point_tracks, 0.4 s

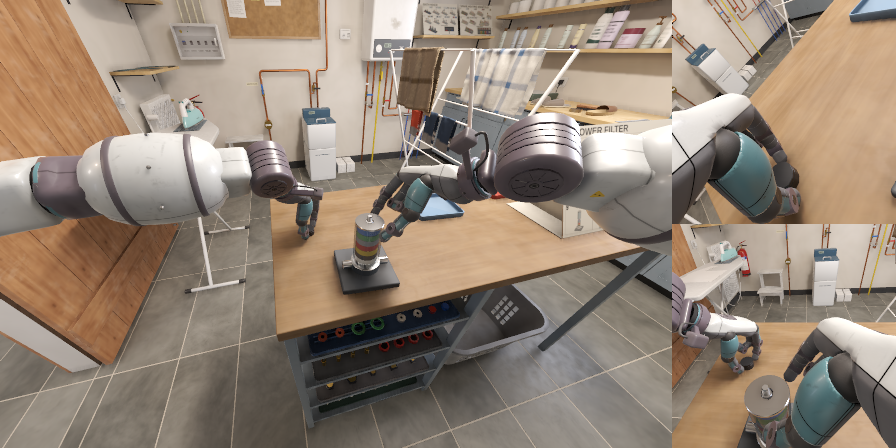R 95 -7 468, -57 69 45, -9 -60 79, 39, tips 22 17 153, 21 98 155, 9 56 79. L -78 11 655, 0 80 60, -26 58 -77, 20, tips 21 -30 153, 22 -86 155, 9 -54 93. Base. Camera 1286, 0 -80 -61
0: (424.6, 173.8, 0.414)
1: (384.8, 228.5, 0.445)
2: (377.5, 211.5, 0.492)
3: (0.022, 0.017, 0.153)
4: (0.021, 0.098, 0.155)
5: (0.009, 0.056, 0.079)
10: (304.7, 189.6, 0.583)
11: (305.4, 230.9, 0.640)
12: (310.3, 222.7, 0.671)
13: (0.021, -0.030, 0.153)
14: (0.022, -0.086, 0.155)
15: (0.009, -0.054, 0.093)
base: (0.000, 0.000, 0.000)

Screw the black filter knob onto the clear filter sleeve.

0: (476.4, 158.4, 0.406)
1: (433.3, 216.6, 0.433)
2: (419.2, 197.9, 0.488)
3: (0.022, 0.010, 0.153)
4: (0.021, 0.105, 0.154)
5: (0.009, 0.055, 0.091)
10: (304.8, 189.7, 0.584)
11: (306.6, 229.0, 0.647)
12: (309.3, 224.5, 0.664)
13: (0.021, -0.033, 0.152)
14: (0.023, -0.081, 0.154)
15: (0.009, -0.054, 0.092)
